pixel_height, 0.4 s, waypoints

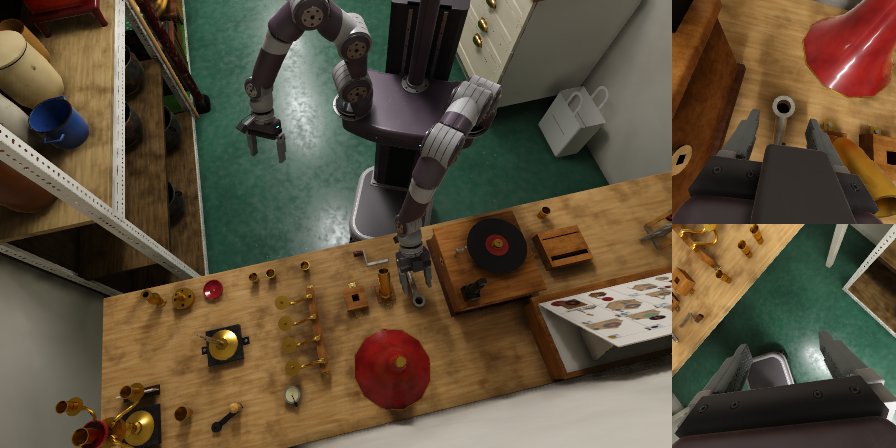R -272 1057 708, -4 90 -43, -92 13 36, 94. L 195 1225 315, 16 74 -65, -97 -1 -24, 67. Base. Camera 1289, -5 92 40, 100 5 0

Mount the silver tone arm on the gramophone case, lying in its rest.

R267154232500500500500 L418299020501500500500 B500500500
